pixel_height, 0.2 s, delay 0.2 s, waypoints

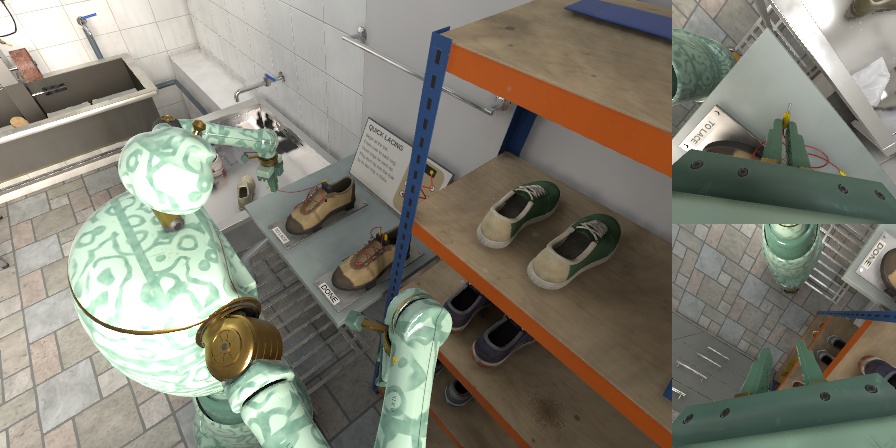R 75 686 245, -17 99 2, 14 1 99, 34. L -248 898 993, 1 100 0, 34 0 94, 7. Base. Camera 974, -1 74 67, 100 2 0

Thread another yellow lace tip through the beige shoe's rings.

R382368288501498500500 L270187096500569500493 B500501500
